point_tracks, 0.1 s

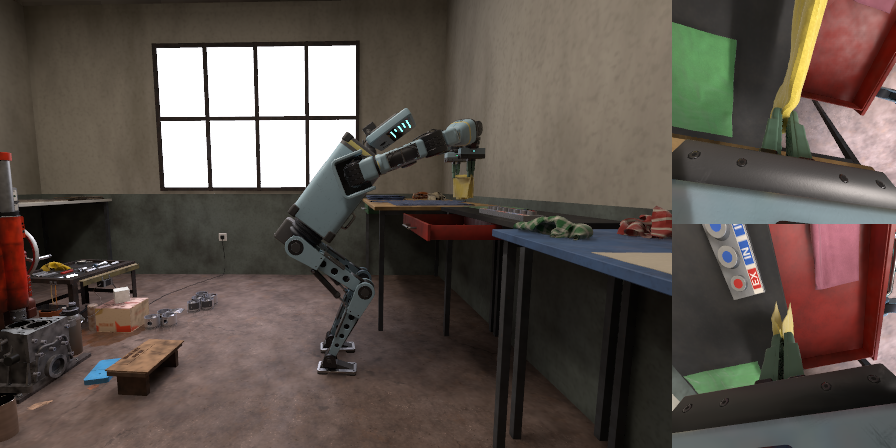R 631 -232 1570, 0 99 11, -100 -1 3, 3. L 637 -256 1777, 0 100 10, -100 0 2, 7. Base. Camera 921, 0 -99 -11
0: (470.6, 147.6, 1.557)
1: (471.7, 173.6, 1.570)
2: (466.8, 173.6, 1.570)
10: (455.4, 152.0, 1.765)
11: (452.0, 174.9, 1.778)
12: (457.2, 174.9, 1.777)
base: (0.000, 0.000, 0.000)

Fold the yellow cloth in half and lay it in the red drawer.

0: (470.3, 147.6, 1.557)
1: (471.2, 173.6, 1.570)
2: (466.9, 173.6, 1.570)
10: (455.2, 152.0, 1.765)
11: (452.1, 174.9, 1.778)
12: (456.7, 174.9, 1.777)
